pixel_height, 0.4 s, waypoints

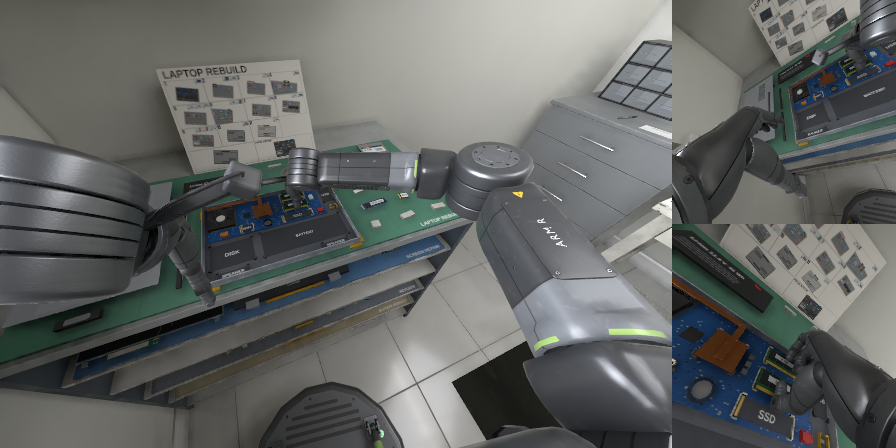R -111 435 484, -4 99 12, -34 -13 93, 21, tips 16 23 105, 17 73 107, 6 44 74, -10 41 64, -22 40 58. L -195 286 172, 0 100 1, 59 1 -81, 96, tips 15 12 123, 21 -106 124, 4 -106 125, -13 -107 122, -28 -104 102. Base. Head -11 41. Camera 459, 2 74 67, 100 -2 0

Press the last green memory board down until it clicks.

R294204003500500500501t501499502i500500500m500500500r500499502l501499501 L195265173500500500500 B500500500
